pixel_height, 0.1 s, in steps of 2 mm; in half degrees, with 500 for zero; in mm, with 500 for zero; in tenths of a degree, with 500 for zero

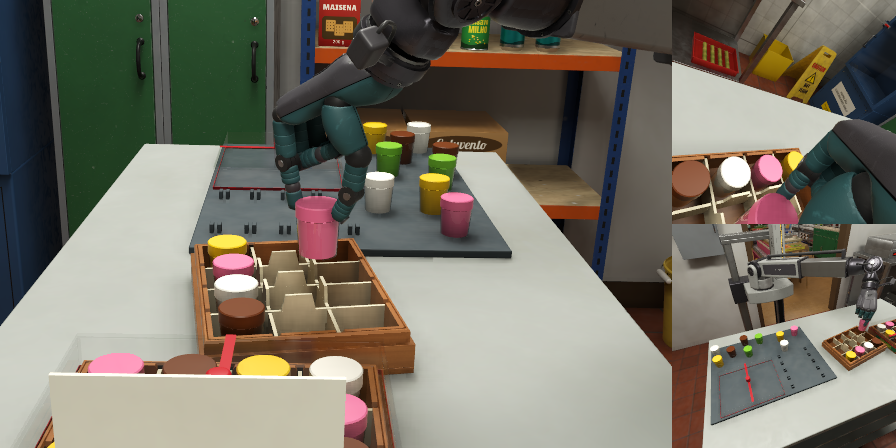R -12 222 698, 0 100 0, -81 0 59, 16, tips 15 20 121, 15 68 123, 7 33 70, -8 28 65, -16 31 57. Base. Camera 1240, 1 33 94, 100 -3 0

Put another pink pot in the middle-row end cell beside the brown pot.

R302228501499496501484t502521494i503479495m500500500r500500498l501500501
